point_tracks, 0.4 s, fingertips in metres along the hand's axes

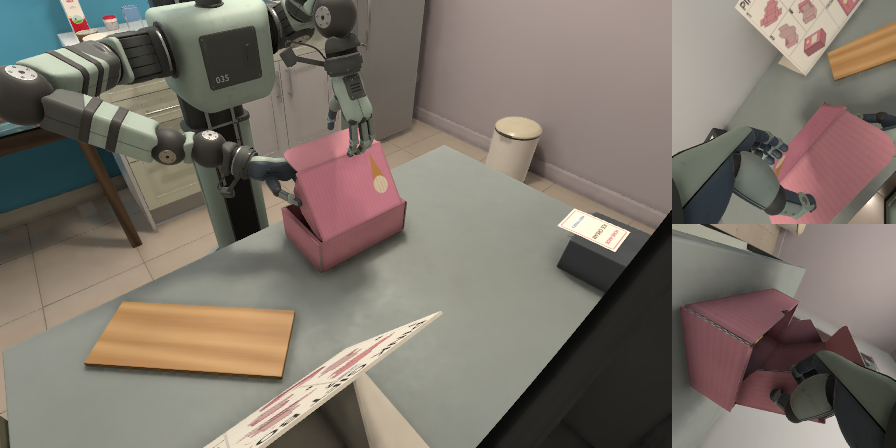R -67 -43 724, 56 78 -30, 81 -44 38, 0, tips 14 37 101, 16 47 104, 3 48 106, -11 50 101. L 11 -161 711, -17 53 83, -55 -75 37, 60, tips 13 -3 104, 18 -75 105, 3 -76 105, -11 -76 102. Base. Camera 1379, -3 -76 -65
0: (267.7, 154.9, 0.759)
1: (295.1, 202.7, 0.720)
2: (304.0, 198.3, 0.728)
3 thumb: (0.014, 0.037, 0.101)
4 index: (0.016, 0.047, 0.104)
5 middle: (0.003, 0.048, 0.106)
6 ring: (-0.011, 0.050, 0.101)
10: (354.9, 83.1, 0.612)
11: (329.3, 122.9, 0.726)
12: (353.1, 151.3, 0.697)
13 thumb: (0.013, -0.003, 0.104)
14 index: (0.018, -0.075, 0.105)
15 middle: (0.003, -0.076, 0.105)
16 ring: (-0.011, -0.076, 0.102)
base: (0.000, 0.000, 0.000)

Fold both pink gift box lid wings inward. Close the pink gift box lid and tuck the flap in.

0: (267.9, 155.1, 0.760)
1: (295.2, 202.9, 0.720)
2: (304.1, 198.6, 0.728)
3 thumb: (0.017, 0.059, 0.088)
4 index: (0.017, 0.028, 0.094)
5 middle: (0.003, 0.046, 0.106)
6 ring: (-0.011, 0.050, 0.100)
10: (354.4, 84.7, 0.616)
11: (329.1, 124.7, 0.729)
12: (353.0, 152.8, 0.699)
16 ring: (-0.011, -0.077, 0.102)
